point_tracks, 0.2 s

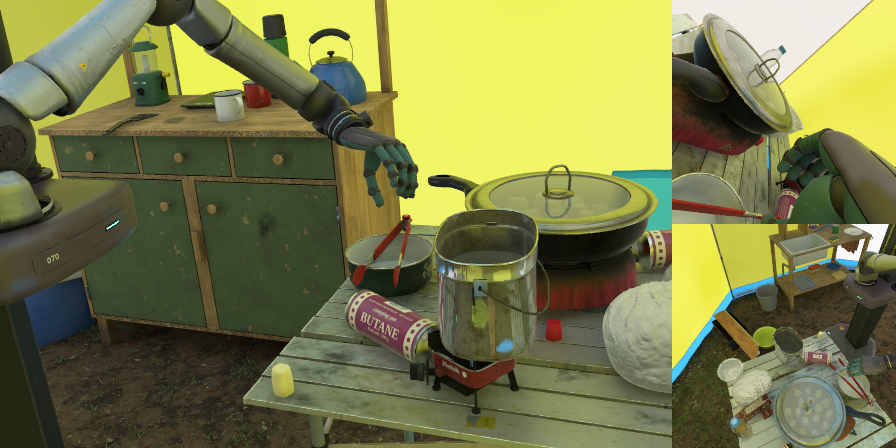R 99 -50 1276, 19 97 -11, 75 -22 -62, 46, tips 15 16 124, 21 77 125, 4 77 125, -12 78 122, -27 80 109. Camera 581, -10 -93 -35
0: (378.7, 127.0, 1.290)
1: (377.6, 198.5, 1.297)
2: (408.2, 189.1, 1.256)
3: (0.015, 0.016, 0.124)
4: (0.021, 0.077, 0.125)
5: (0.004, 0.077, 0.125)
6: (-0.012, 0.078, 0.122)
7: (-0.027, 0.080, 0.109)

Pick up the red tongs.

0: (386.2, 129.0, 1.303)
1: (376.5, 199.0, 1.313)
2: (410.8, 194.1, 1.282)
3: (0.015, 0.017, 0.124)
6: (-0.012, 0.079, 0.122)
